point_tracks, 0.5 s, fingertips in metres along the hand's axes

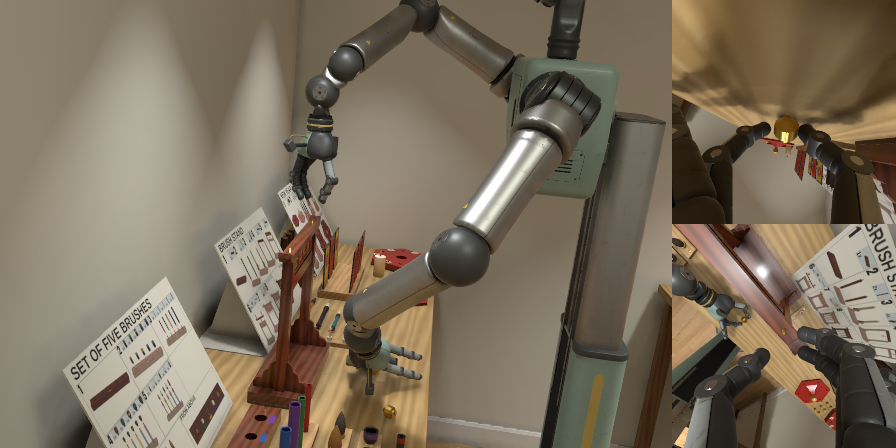R -48 -70 1596, -8 97 25, -72 -23 66, 30, tips 0 -25 145, 23 23 147, 0 23 147, -23 102 129. L 91 334 1617, 16 46 87, -98 0 18, 29, tips 0 24 145, 23 -102 129, 0 -22 147, -23 -101 130. Base. Camera 743, 9 -96 -25
0: (317.9, 141.3, 1.566)
1: (321.6, 195.0, 1.580)
2: (306.7, 190.7, 1.613)
3 thumb: (0.000, -0.025, 0.145)
4 index: (0.023, 0.023, 0.147)
5 middle: (0.000, 0.023, 0.147)
6 ring: (-0.023, 0.102, 0.129)
10: (367.8, 350.0, 1.512)
11: (363.4, 365.1, 1.621)
12: (384.0, 365.8, 1.613)
13 thumb: (0.000, 0.024, 0.145)
14 index: (0.023, -0.102, 0.129)
15 middle: (0.000, -0.022, 0.147)
16 ring: (-0.023, -0.101, 0.130)
base: (0.000, 0.000, 0.000)

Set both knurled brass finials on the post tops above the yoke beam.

0: (317.9, 141.3, 1.566)
1: (321.7, 195.0, 1.580)
2: (306.8, 190.7, 1.613)
4 index: (0.023, 0.023, 0.146)
10: (367.8, 350.0, 1.512)
11: (367.7, 365.2, 1.619)
12: (379.6, 365.7, 1.614)
13 thumb: (0.000, 0.018, 0.144)
14 index: (0.023, -0.102, 0.130)
15 middle: (0.000, -0.014, 0.145)
16 ring: (-0.023, -0.102, 0.130)
